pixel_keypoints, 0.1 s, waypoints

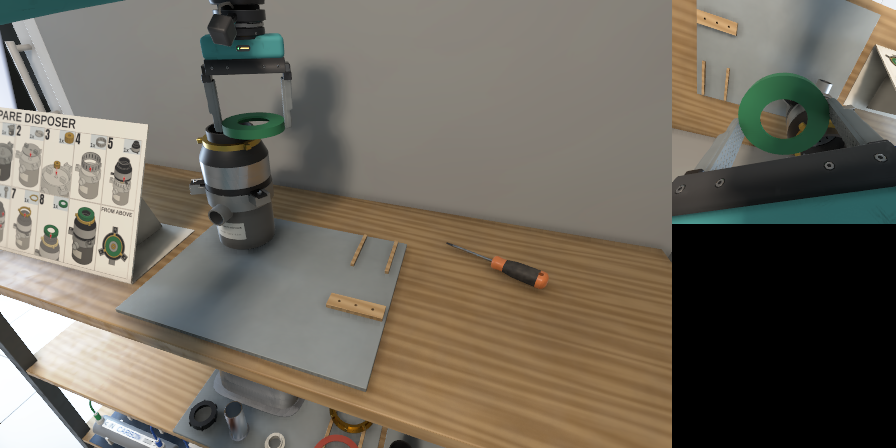R -132 -164 548, 0 84 55, -98 10 -16, 97. Base. Camera 461, 0 -83 -55

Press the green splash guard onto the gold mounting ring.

R384223630426333613366337619 B500500500
